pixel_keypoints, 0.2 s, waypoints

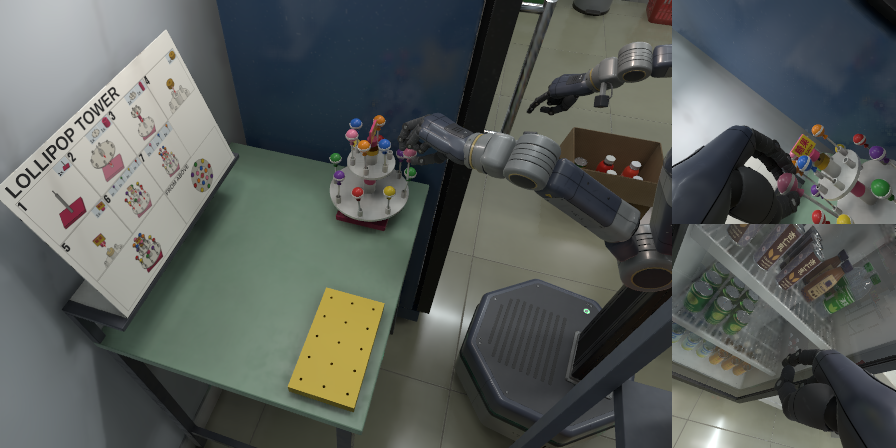R 591 -296 1256, 12 48 87, -85 -40 34, 0, tips 33 78 95, 29 110 122, 6 40 64, -10 37 59, -22 38 55. L 145 -137 886, -53 30 79, 49 87 0, 16, tips 15 -31 124, 24 -61 125, 6 -63 125, -10 -43 56, -22 -42 51. Base. Camera 1652, -1 -63 -78

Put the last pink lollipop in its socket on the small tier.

R730286500t500500500i499499500m500500500r500500500l500500500 L611315529570366529566351529t502484495i498508497m500506498r500500500l500500500 B500500500
